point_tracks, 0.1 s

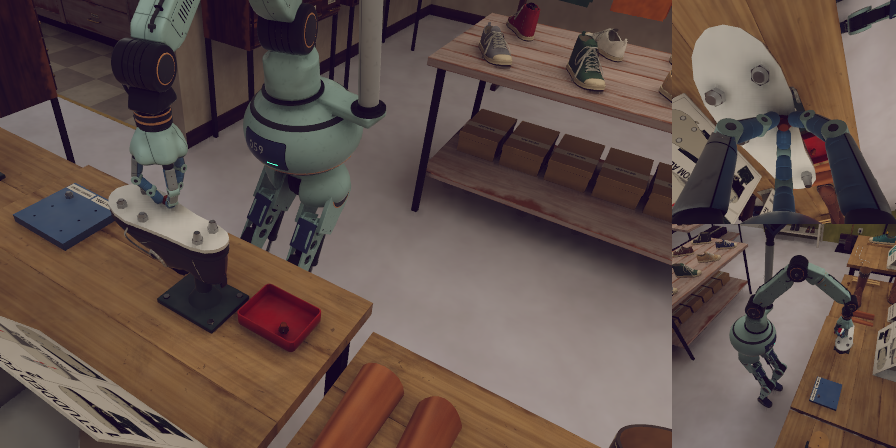R -311 -50 989, -6 78 62, 100 0 9, 12, tips 0 -14 146, 12 7 147, -12 7 147. Base. Camera 1561, 6 -79 -61
0: (156.4, 138.3, 0.914)
1: (157.1, 195.5, 0.987)
2: (175.1, 195.7, 0.990)
3: (0.000, -0.014, 0.146)
4: (0.012, 0.007, 0.147)
5: (-0.012, 0.007, 0.147)
base: (0.000, 0.000, 0.000)

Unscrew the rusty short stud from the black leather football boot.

0: (157.2, 137.7, 0.914)
1: (161.2, 196.8, 0.984)
2: (171.8, 193.7, 0.993)
3: (0.000, -0.007, 0.143)
4: (0.003, 0.002, 0.142)
5: (-0.003, 0.003, 0.143)
